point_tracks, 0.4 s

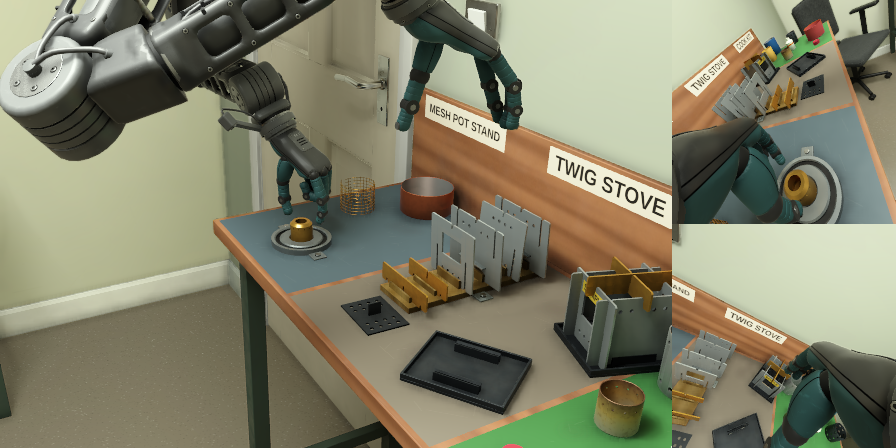R 134 -121 852, 0 91 42, 98 -9 20, 96, tips 15 -12 123, 21 106 124, 4 106 125, -13 107 122. L -55 -20 1274, -1 91 42, -84 -24 49, 33, tips 15 -15 125, 15 -81 126, 6 -44 74, -10 -40 66. Base. Camera 571, 0 -91 -42
0: (460.3, 8.3, 0.802)
1: (403.7, 119.9, 0.841)
2: (499.9, 113.7, 0.864)
3: (0.015, -0.012, 0.123)
4: (0.021, 0.106, 0.124)
5: (0.004, 0.106, 0.125)
6: (-0.013, 0.107, 0.122)
10: (301.9, 143.9, 1.224)
11: (290.1, 207.6, 1.287)
12: (315.3, 214.6, 1.261)
13: (0.015, -0.015, 0.125)
14: (0.015, -0.081, 0.126)
15: (0.006, -0.044, 0.074)
16: (-0.010, -0.040, 0.066)
base: (0.000, 0.000, 0.000)

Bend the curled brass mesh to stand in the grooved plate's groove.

0: (460.5, 8.2, 0.802)
1: (403.9, 119.8, 0.841)
2: (500.1, 113.6, 0.864)
10: (328.3, 119.6, 1.266)
11: (319.0, 181.8, 1.331)
12: (336.2, 189.2, 1.302)
13: (0.015, -0.019, 0.124)
14: (0.015, -0.073, 0.126)
